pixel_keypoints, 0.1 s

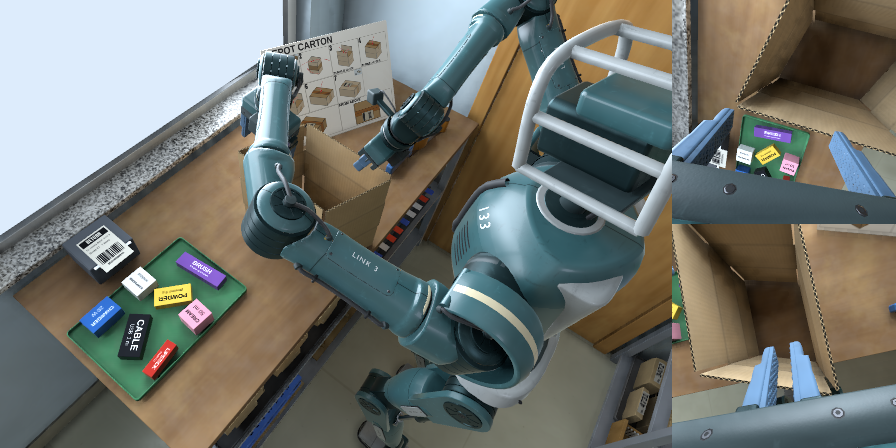R 58 -133 960, -44 28 85, 61 -60 52, 14. L -147 -163 945, -23 46 86, 77 63 -13, 100. Base. Camera 1038, 9 -56 -82

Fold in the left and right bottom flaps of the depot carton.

R559381464531436469540422469 L444324537458406533417356532 B500500500
